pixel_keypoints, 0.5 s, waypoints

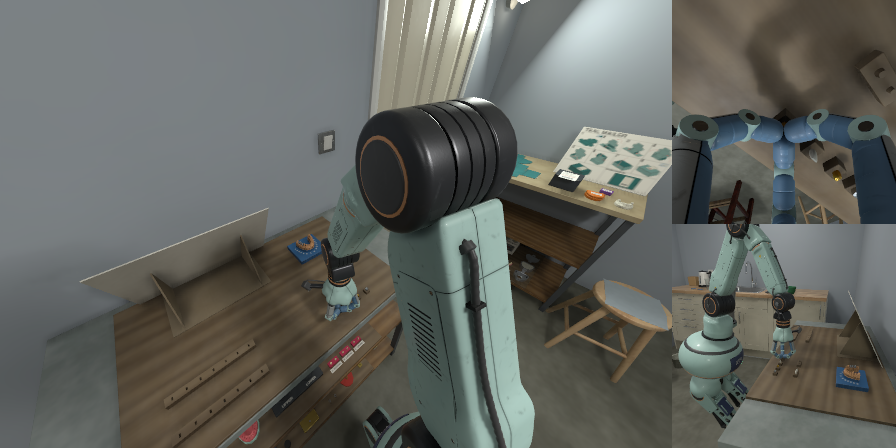R 9 261 676, 0 79 61, 54 -52 67, 3, tips 0 -10 133, 8 5 133, -8 4 133. Base. Camera 650, 0 -79 -61

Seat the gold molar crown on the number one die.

R502589496501628501503624492t500501499i498499498m502499499 B500500500
